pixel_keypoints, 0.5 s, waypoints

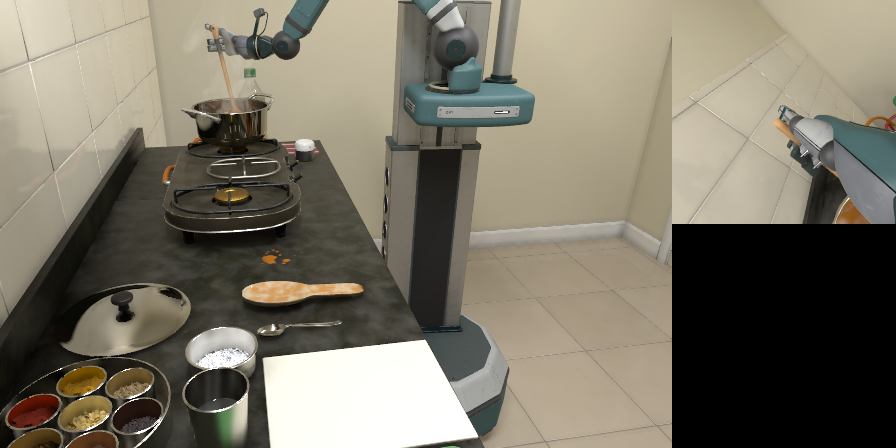R -370 -484 1438, -90 19 -39, -43 -25 87, 0, tips 64 96 79, 23 46 56, 5 45 53. Base. Camera 1343, 0 -91 -41

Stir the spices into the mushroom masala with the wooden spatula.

R395233456352237446350238446t495502499i500502499m500503499 B500500500
